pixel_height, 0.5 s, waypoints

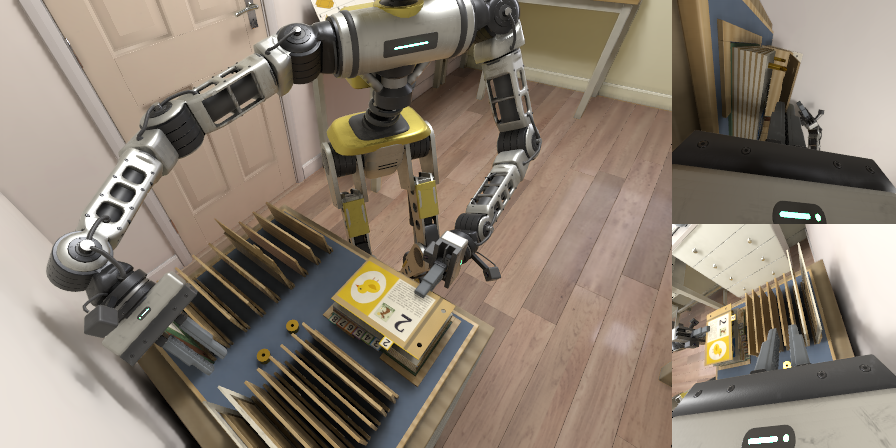R -205 458 206, 68 66 -33, -62 28 -73, 15. L 119 567 368, -65 0 -76, 0 -100 0, 1. Base. Camera 642, -5 71 70, 100 7 0

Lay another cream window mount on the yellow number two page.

R206377157493502503500 L421291075500501501499
